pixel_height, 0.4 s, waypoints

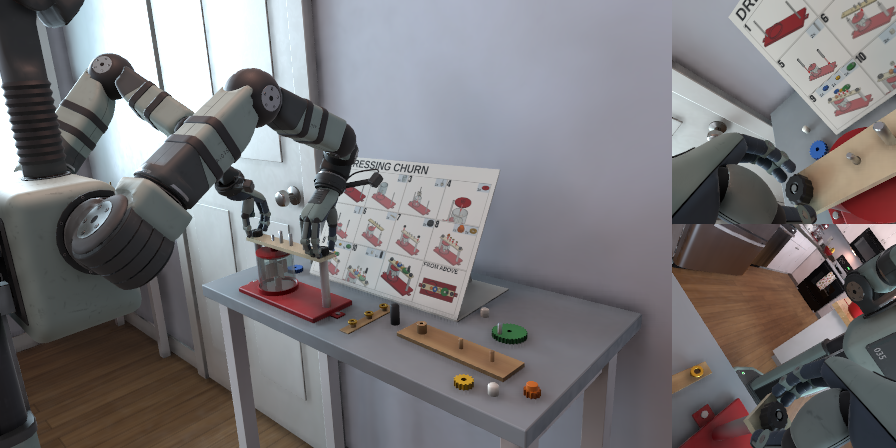R -49 332 995, 0 100 0, -60 0 -80, 35, tips 13 15 105, 20 63 106, 5 63 105, -8 34 55. L -205 329 1157, 0 100 -1, -48 -1 -88, 34, tips 13 -16 105, 20 -62 105, 5 -63 105, -8 -34 55. Base. Camera 469, -2 27 96, 100 7 0

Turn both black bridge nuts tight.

R323248136500499500499t500500500i500500500m500500500r500500500 L255229137501476500499t500499499i500501500m500500500r500501500 B500500500
